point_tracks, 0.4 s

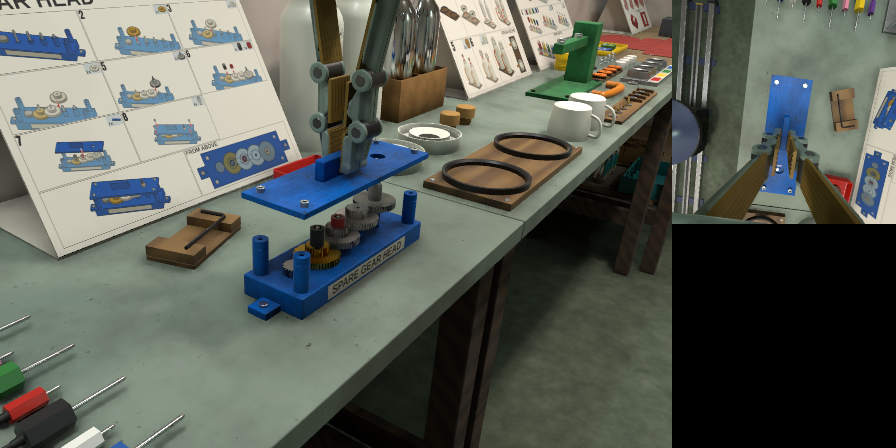R 9 -79 626, -4 91 42, -81 -28 52, 11. Base. Camera 331, 4 -91 -42
0: (350.1, 23.0, 0.576)
1: (356.3, 148.9, 0.618)
2: (331.3, 142.3, 0.634)
base: (0.000, 0.000, 0.000)

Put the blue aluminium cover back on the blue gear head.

0: (348.3, 49.9, 0.585)
1: (350.2, 170.8, 0.631)
2: (334.3, 166.2, 0.641)
